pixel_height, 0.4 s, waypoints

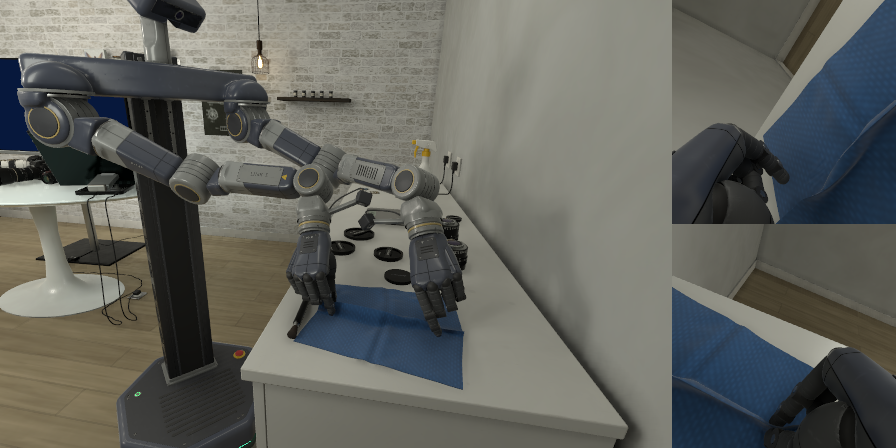R -1 329 515, 27 96 -6, -26 1 -96, 0, tips 16 37 125, 17 51 126, 6 45 62, -10 43 56, -22 42 51. L 178 318 473, 33 94 -7, 23 -1 97, 24, tips 15 -20 125, 15 -75 126, 6 -43 70, -10 -40 65, -21 -40 58. Camera 346, 1 31 95, 100 -3 0

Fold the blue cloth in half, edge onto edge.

R329306017t500514496i501489496m500500500r499500499l501500500 L434317025500500501505t500504499i500498500m500499505r500500501l500500500
